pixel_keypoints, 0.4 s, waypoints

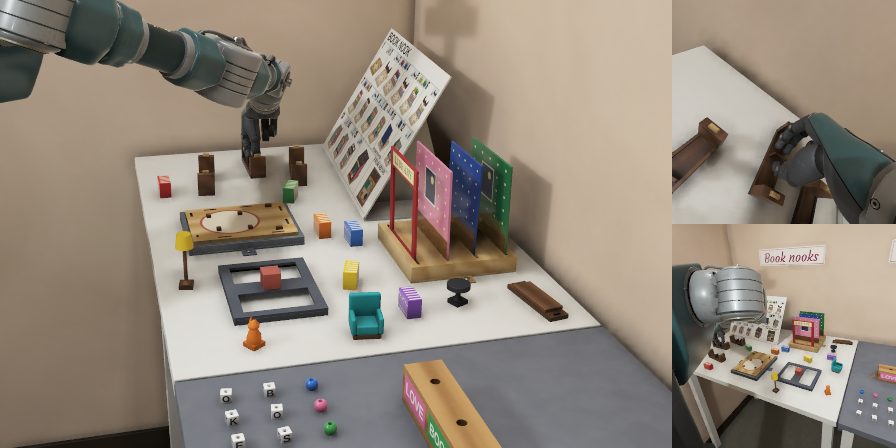R -172 -145 1910, -1 92 39, -25 -39 89, 17, tips 15 31 124, 24 63 125, 6 63 125, -10 40 66, -22 39 59. Base. Camera 1462, 1 -92 -40

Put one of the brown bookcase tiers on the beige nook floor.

R416313500419399502417393498t500505500i500495500m500495500r500500500l500500501 B499500500
